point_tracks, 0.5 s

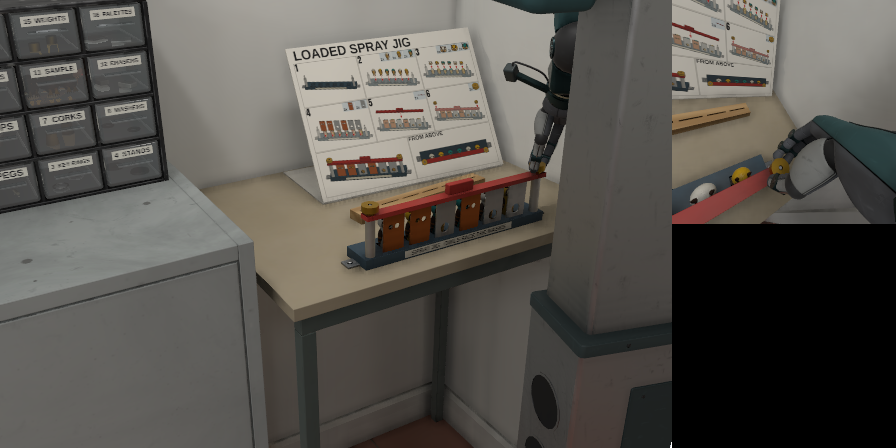R 344 -105 1270, -23 90 37, 44 -24 87, 20, tips 14 29 124, 24 62 125, 7 67 124. Base. Camera 551, -2 -91 -42
0: (559.8, 93.9, 1.226)
1: (533.1, 163.4, 1.252)
2: (538.0, 159.5, 1.287)
3: (0.014, 0.029, 0.124)
4: (0.024, 0.062, 0.125)
5: (0.007, 0.067, 0.124)
base: (0.000, 0.000, 0.000)

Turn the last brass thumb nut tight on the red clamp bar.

0: (559.9, 94.1, 1.226)
1: (532.1, 164.3, 1.245)
2: (539.0, 159.0, 1.294)
3: (0.015, 0.021, 0.124)
4: (0.024, 0.072, 0.125)
5: (0.006, 0.072, 0.125)
base: (0.000, 0.000, 0.001)
